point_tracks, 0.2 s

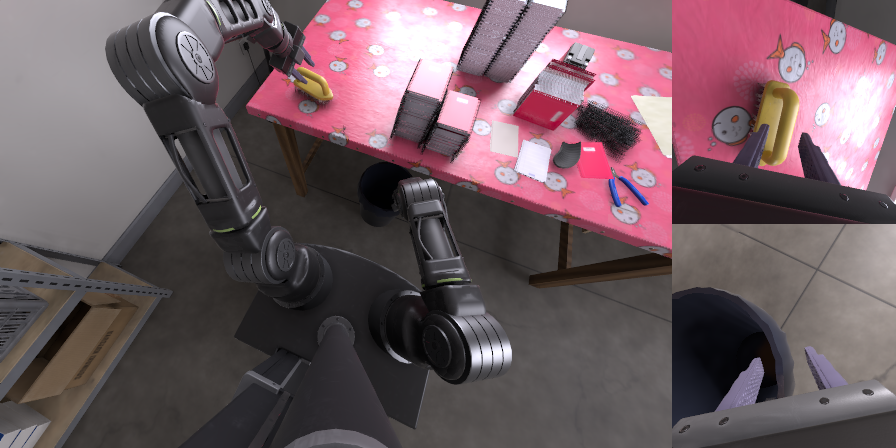R 329 -73 1129, 25 14 96, 37 90 -22, 62. L -97 -502 737, 32 -14 94, 47 -84 -29, 45. Camera 1356, 0 -36 -93
0: (401.1, 203.3, 1.014)
1: (396.7, 201.4, 1.138)
2: (403.8, 215.8, 1.120)
10: (286.3, 49.2, 0.625)
11: (309.8, 60.2, 0.728)
12: (301.4, 80.5, 0.747)

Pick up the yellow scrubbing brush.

0: (400.8, 204.7, 1.039)
1: (396.5, 202.6, 1.164)
2: (403.5, 216.7, 1.146)
10: (290.0, 53.5, 0.646)
11: (312.5, 63.6, 0.748)
12: (304.1, 83.2, 0.767)
